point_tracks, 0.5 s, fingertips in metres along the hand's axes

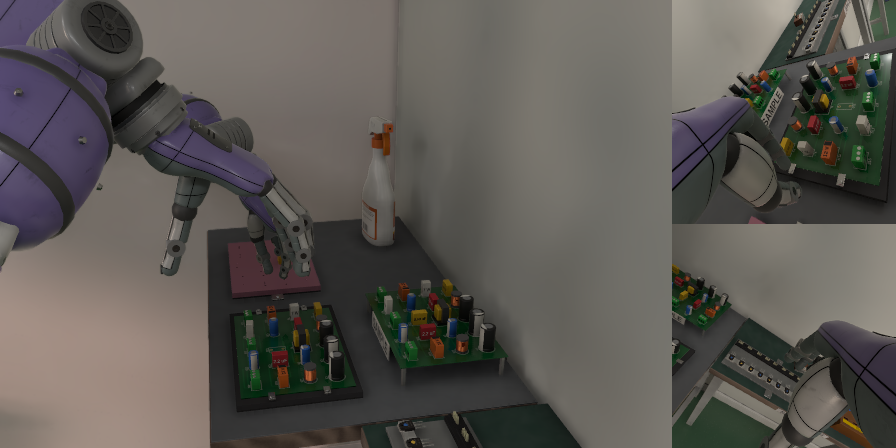R -93 32 632, 1 93 37, 99 -6 14, 96, tips 15 -12 123, 21 106 124, 4 106 125, -13 107 122. L -97 72 1100, 4 94 34, -80 -17 58, 7, tips 15 -31 124, 16 -62 126, 6 -44 74, -10 -40 66. Base. Camera 546, -1 -93 -37
0: (225.4, 130.6, 0.588)
1: (169.9, 262.1, 0.624)
2: (296.4, 253.5, 0.640)
3 thumb: (0.015, -0.012, 0.123)
4 index: (0.021, 0.106, 0.124)
5 middle: (0.004, 0.106, 0.125)
6 ring: (-0.013, 0.107, 0.122)
10: (269.5, 196.5, 1.059)
11: (268.7, 265.8, 1.108)
12: (281.3, 269.4, 1.092)
13 thumb: (0.015, -0.031, 0.124)
14 index: (0.016, -0.062, 0.126)
15 middle: (0.006, -0.044, 0.074)
16 ring: (-0.010, -0.040, 0.066)
base: (0.000, 0.000, 0.000)

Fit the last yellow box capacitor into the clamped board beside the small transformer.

0: (225.3, 130.6, 0.588)
1: (169.9, 262.1, 0.624)
2: (296.4, 253.5, 0.640)
10: (271.3, 174.4, 1.172)
11: (270.0, 239.2, 1.216)
12: (285.4, 238.5, 1.215)
13 thumb: (0.016, -0.031, 0.124)
14 index: (0.015, -0.063, 0.126)
15 middle: (0.006, -0.043, 0.075)
16 ring: (-0.010, -0.041, 0.066)
